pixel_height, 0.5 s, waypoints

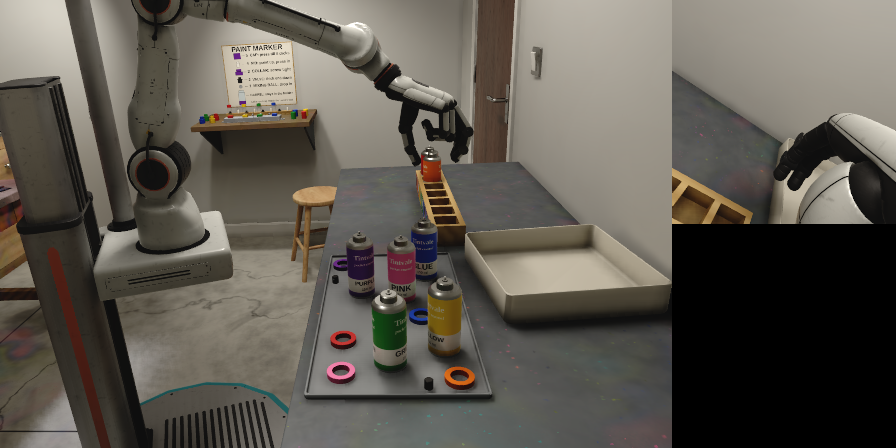R 207 302 1187, 12 99 -1, 98 -12 -13, 65, tips 21 23 177, 33 110 178, 9 110 178, -14 57 94, -30 56 85. Base. Camera 517, -2 36 93, 100 6 0

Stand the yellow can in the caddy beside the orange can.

R438184203499507500501t500500500i500501500m500500500r500500499l500500500 B500500500
